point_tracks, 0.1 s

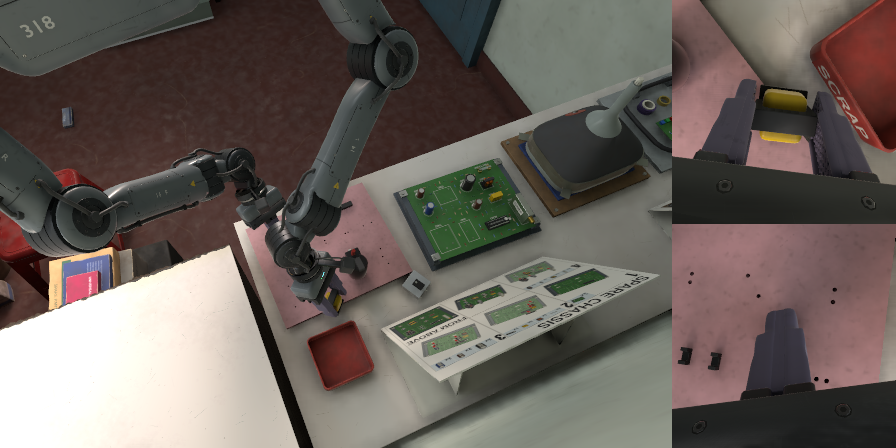R -122 37 1031, 44 77 47, -74 61 -30, 0. L -3 164 950, 40 61 68, -37 79 -49, 42. Base. Camera 970, 0 -44 -90
0: (255.2, 197.6, 0.975)
1: (285.7, 236.2, 1.034)
2: (279.0, 241.6, 1.027)
10: (308.3, 269.4, 0.868)
11: (327.9, 312.8, 0.935)
12: (338.8, 287.4, 0.965)
base: (0.000, 0.000, 0.000)

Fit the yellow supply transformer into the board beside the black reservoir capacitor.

0: (255.6, 199.6, 0.980)
1: (285.9, 237.5, 1.041)
2: (279.3, 243.0, 1.035)
10: (307.6, 273.7, 0.861)
11: (329.2, 312.5, 0.935)
12: (338.8, 290.4, 0.957)
